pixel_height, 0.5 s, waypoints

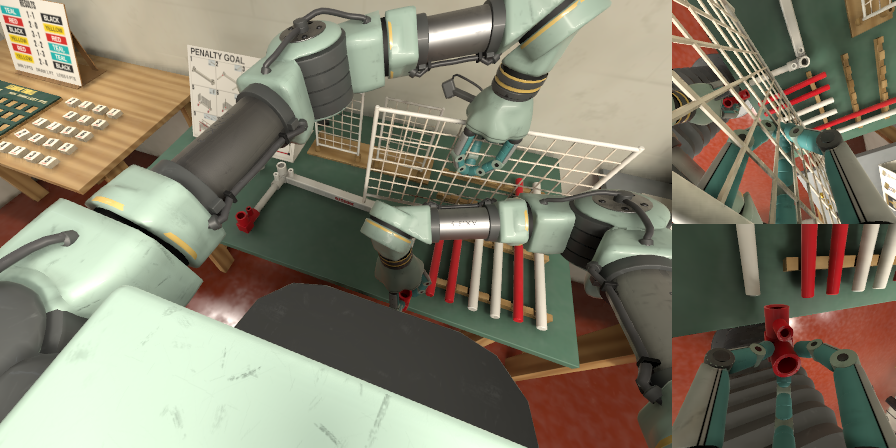R 150 600 215, 27 95 -13, 54 -26 -80, 27, tips 0 -21 146, 18 11 146, -19 11 146. L 244 366 369, 0 100 0, 27 0 96, 0, tips 0 6 146, 6 -1 146, -4 -1 145. Base. Head 20 56. Camera 701, 0 83 56, 100 0 0

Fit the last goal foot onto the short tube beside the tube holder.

R389297058501500501486t499508497i491496496m509494496 L469167335500500500524t500481488i474513480m524513481 B500500500 E500500
